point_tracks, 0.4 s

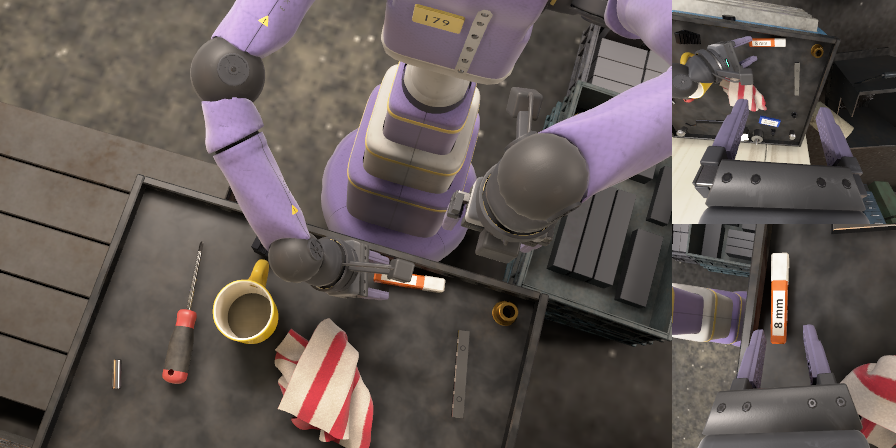R 60 75 939, 61 21 77, -3 97 -24, 37. L 152 6 674, 0 23 97, 96 28 -7, 68. Camera 976, 0 -23 -97
0: (325.0, 262.8, 0.847)
1: (378.8, 256.6, 0.946)
2: (378.0, 297.3, 0.933)
10: (520.0, 197.1, 0.557)
11: (531.2, 241.9, 0.671)
12: (445.1, 217.0, 0.677)

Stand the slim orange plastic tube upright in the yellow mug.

0: (326.7, 255.5, 0.861)
1: (381.5, 256.2, 0.958)
2: (375.8, 296.0, 0.945)
10: (519.6, 196.6, 0.557)
11: (530.9, 241.7, 0.671)
12: (444.8, 216.8, 0.677)
